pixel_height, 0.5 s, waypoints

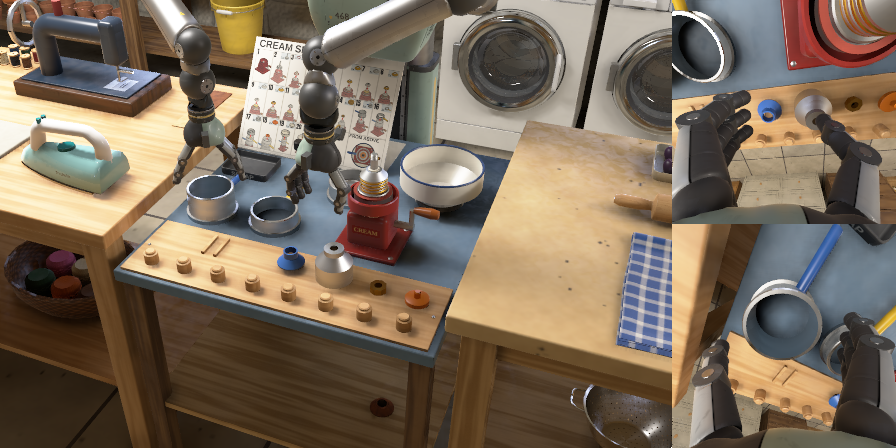R -302 913 1497, 0 100 0, 97 -1 23, 126, tips 0 -76 145, 23 74 146, 0 74 147, -23 74 146. L -40 860 1305, -1 100 3, 83 3 -56, 76, tips 0 47 145, 23 -45 146, 0 -47 147, -23 -45 146. Base. Camera 1010, 0 58 82, 100 1 0

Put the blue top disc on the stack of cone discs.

R208173096t500500500i500499500m500500500r500500500 L289235080500528501499t500500500i500501500m500501500r500500500 B500500500
